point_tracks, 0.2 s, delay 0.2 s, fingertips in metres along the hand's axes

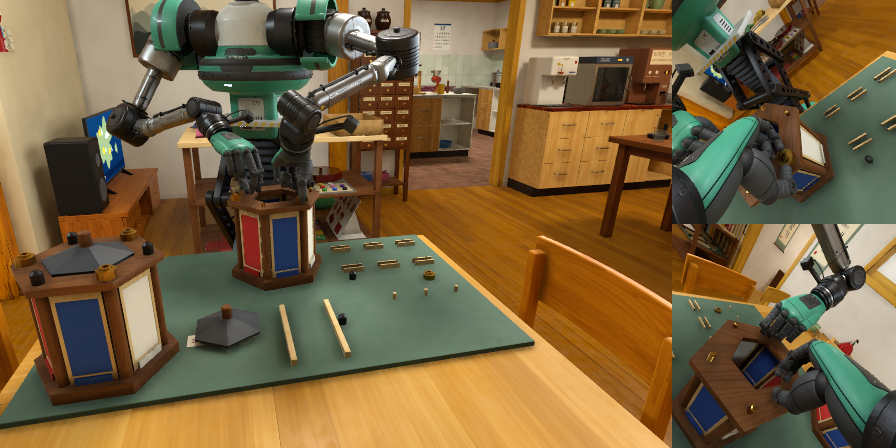R -191 -81 982, 18 97 15, 66 -1 -75, 15, tips 15 32 124, 24 62 125, 6 62 125, -10 40 66, -21 39 60. L -75 -50 939, 0 94 33, 23 32 -92, 12, tips 16 -26 107, 18 -62 107, 6 -44 71, -10 -40 63, -21 -39 57. Base. Camera 468, 0 -94 -34
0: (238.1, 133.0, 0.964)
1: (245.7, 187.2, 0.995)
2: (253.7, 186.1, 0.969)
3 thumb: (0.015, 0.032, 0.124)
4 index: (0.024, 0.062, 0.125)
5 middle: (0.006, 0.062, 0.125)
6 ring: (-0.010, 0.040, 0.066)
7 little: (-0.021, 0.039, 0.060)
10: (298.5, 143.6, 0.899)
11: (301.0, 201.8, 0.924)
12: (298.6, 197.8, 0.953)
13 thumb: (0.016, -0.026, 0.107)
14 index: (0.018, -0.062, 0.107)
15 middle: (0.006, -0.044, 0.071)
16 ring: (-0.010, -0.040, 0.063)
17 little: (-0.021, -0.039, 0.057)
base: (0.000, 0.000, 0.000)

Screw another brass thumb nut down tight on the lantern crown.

0: (238.1, 138.4, 0.967)
1: (244.0, 192.4, 1.003)
2: (255.0, 191.2, 0.967)
3 thumb: (0.014, 0.019, 0.126)
4 index: (0.024, 0.062, 0.126)
6 ring: (-0.010, 0.041, 0.066)
10: (297.8, 144.3, 0.900)
11: (298.5, 201.7, 0.931)
12: (300.6, 199.0, 0.950)
13 thumb: (0.020, -0.052, 0.093)
14 index: (0.023, -0.041, 0.093)
15 middle: (0.006, -0.044, 0.066)
16 ring: (-0.010, -0.040, 0.059)
17 little: (-0.021, -0.039, 0.054)
